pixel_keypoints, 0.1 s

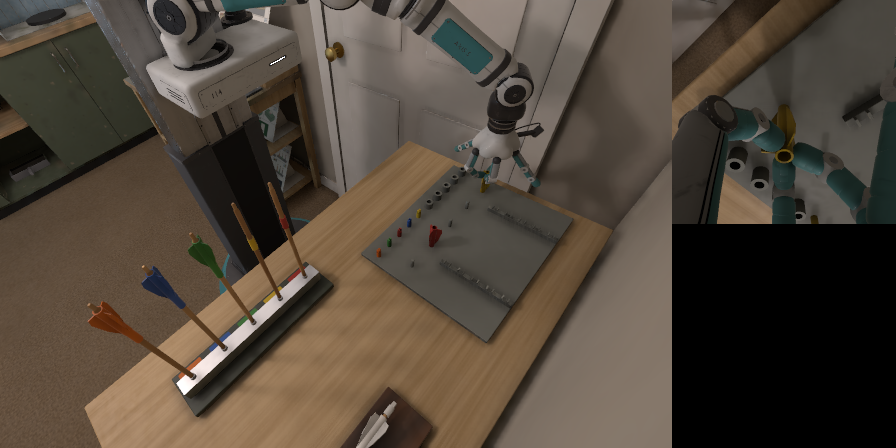R 398 -127 903, 12 65 75, -72 58 -39, 10, tips 0 -13 133, 111 -36 131, 8 11 133, -8 10 133, -113 -37 129. Base. Camera 718, -11 -64 -76

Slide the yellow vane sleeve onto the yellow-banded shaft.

R660365492651420491647426495t500504496i494502505m498497496r503497496l506502505 B500500500
